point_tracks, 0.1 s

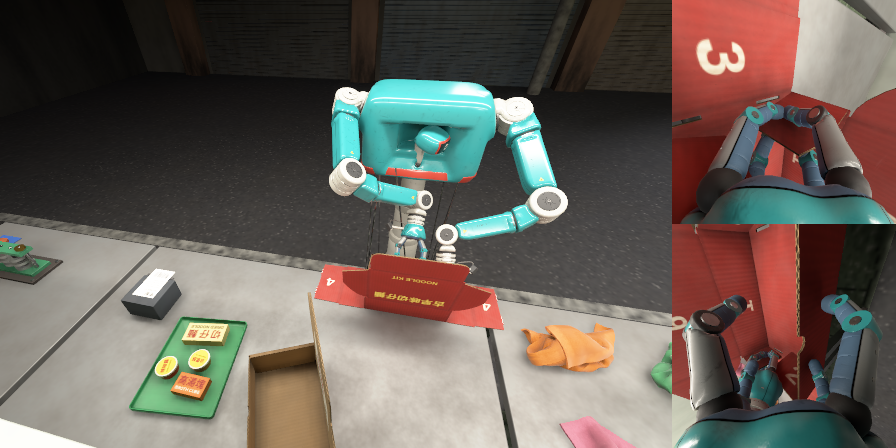R 253 126 1040, -19 98 -7, 84 20 51, 100, tips 0 -57 123, 57 0 123, 0 56 124, -57 0 123. L 349 249 963, -5 100 -4, 64 0 -77, 1, tips 0 7 122, 7 0 123, 0 -8 122, -7 0 123. Base. Camera 1619, -1 -78 -62
0: (413.8, 225.6, 1.048)
1: (395.2, 256.9, 1.009)
2: (419.6, 261.6, 1.071)
3: (0.000, -0.057, 0.123)
4: (0.057, 0.000, 0.123)
5: (0.000, 0.056, 0.124)
6: (-0.057, 0.000, 0.123)
10: (444.5, 262.8, 0.968)
11: (446.4, 300.8, 0.954)
12: (440.3, 299.6, 0.971)
13: (0.000, 0.007, 0.122)
14: (0.007, 0.000, 0.123)
15: (0.000, -0.008, 0.122)
16: (-0.007, 0.000, 0.123)
base: (0.000, 0.000, 0.000)

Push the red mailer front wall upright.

0: (413.8, 225.7, 1.048)
1: (395.1, 257.0, 1.009)
2: (419.7, 261.8, 1.071)
5: (0.000, 0.057, 0.123)
6: (-0.056, 0.000, 0.123)
10: (443.9, 263.7, 0.970)
11: (446.1, 301.6, 0.958)
12: (440.4, 300.4, 0.973)
13: (-0.001, -0.008, 0.113)
14: (-0.017, -0.001, 0.105)
15: (-0.003, 0.015, 0.105)
16: (0.021, -0.001, 0.101)
